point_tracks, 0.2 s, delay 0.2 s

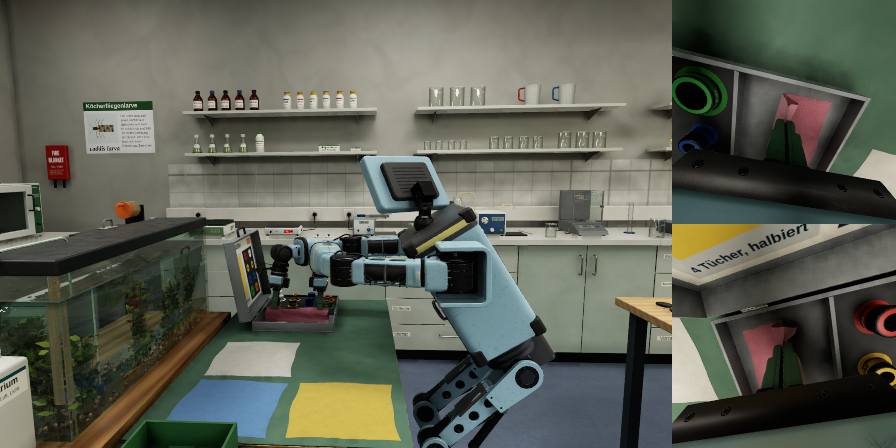R -240 321 1689, -12 99 -3, 7 4 100, 2. L -62 321 1675, -4 100 9, -6 8 -99, 2. Base. Camera 579, -1 -99 -12
0: (277.6, 274.5, 1.693)
1: (273.1, 305.4, 1.678)
2: (274.3, 304.6, 1.700)
10: (320.2, 275.2, 1.664)
11: (318.8, 306.5, 1.664)
12: (319.3, 304.9, 1.685)
base: (0.000, 0.000, 0.000)

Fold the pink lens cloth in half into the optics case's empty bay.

0: (278.8, 278.9, 1.726)
1: (274.4, 309.3, 1.706)
2: (275.5, 308.7, 1.728)
10: (321.2, 279.7, 1.693)
11: (319.6, 310.5, 1.691)
12: (320.1, 309.1, 1.712)
